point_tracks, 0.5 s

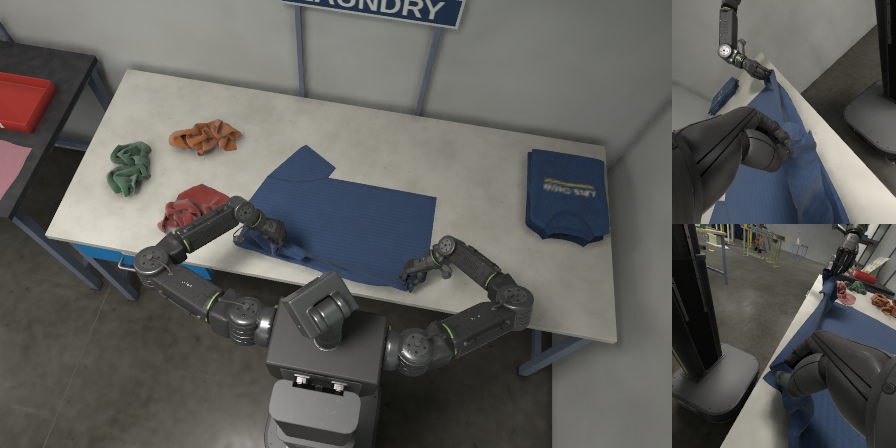R 245 203 1690, -9 78 62, -98 -17 7, 0, tips 13 40 101, 13 53 105, 3 50 105, -10 46 103, -23 47 92. L -195 62 1664, -3 44 90, -98 -17 5, 0, tips 15 -40 102, 19 -51 106, 4 -50 106, -11 -43 103, -24 -44 92. Base. Camera 2467, 2 -45 -89
0: (416.4, 257.7, 1.615)
1: (412.5, 285.2, 1.689)
2: (406.5, 284.1, 1.691)
3: (0.013, 0.040, 0.101)
4: (0.013, 0.053, 0.105)
5: (0.003, 0.050, 0.105)
6: (-0.010, 0.046, 0.103)
7: (-0.023, 0.047, 0.092)
10: (271.7, 225.7, 1.556)
11: (271.8, 241.5, 1.664)
12: (277.8, 242.6, 1.663)
13: (0.015, -0.040, 0.102)
14: (0.019, -0.051, 0.106)
15: (0.004, -0.050, 0.106)
16: (-0.011, -0.043, 0.103)
17: (-0.024, -0.044, 0.092)
base: (0.000, 0.000, 0.000)

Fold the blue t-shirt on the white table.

0: (416.2, 259.5, 1.619)
1: (412.4, 287.6, 1.690)
2: (406.3, 286.5, 1.691)
3: (0.018, 0.064, 0.085)
4: (0.017, 0.031, 0.096)
5: (0.004, 0.041, 0.100)
6: (-0.010, 0.046, 0.102)
10: (271.4, 228.6, 1.560)
11: (271.2, 245.7, 1.665)
12: (277.2, 246.7, 1.664)
13: (0.018, -0.067, 0.084)
14: (0.016, -0.028, 0.096)
15: (0.004, -0.039, 0.100)
16: (-0.011, -0.044, 0.102)
